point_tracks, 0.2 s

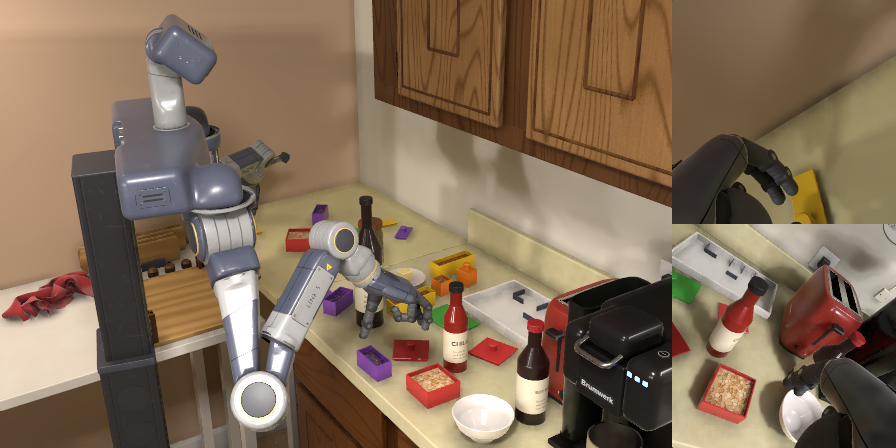R 110 195 1503, 4 92 39, 96 -15 24, 96, tips 15 -12 123, 23 106 124, 6 106 125, -10 40 66, -22 39 60. L -266 -45 2463, 4 92 39, 62 28 -73, 22, tips 15 -28 124, 24 -65 125, 7 -65 125, -10 -40 66, -21 -40 59. Base. Camera 971, -5 -92 -39
0: (392.0, 269.2, 1.456)
1: (363.8, 331.7, 1.490)
2: (421.7, 320.8, 1.517)
3: (0.015, -0.012, 0.123)
4: (0.023, 0.106, 0.124)
5: (0.006, 0.106, 0.125)
6: (-0.010, 0.040, 0.066)
7: (-0.022, 0.039, 0.060)
10: (245.7, 171.7, 2.416)
11: (252.8, 210.2, 2.448)
12: (245.5, 206.5, 2.478)
13: (0.015, -0.028, 0.124)
14: (0.024, -0.065, 0.125)
15: (0.007, -0.065, 0.125)
16: (-0.010, -0.040, 0.066)
17: (-0.021, -0.040, 0.059)
base: (0.000, 0.000, 0.000)

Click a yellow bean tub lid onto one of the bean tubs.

0: (392.1, 269.2, 1.457)
1: (363.8, 331.6, 1.490)
2: (421.7, 320.7, 1.517)
7: (-0.021, 0.039, 0.060)
10: (245.2, 172.8, 2.413)
11: (252.8, 211.6, 2.443)
12: (244.4, 207.4, 2.477)
13: (0.015, -0.025, 0.124)
14: (0.024, -0.068, 0.125)
15: (0.007, -0.068, 0.125)
16: (-0.010, -0.040, 0.065)
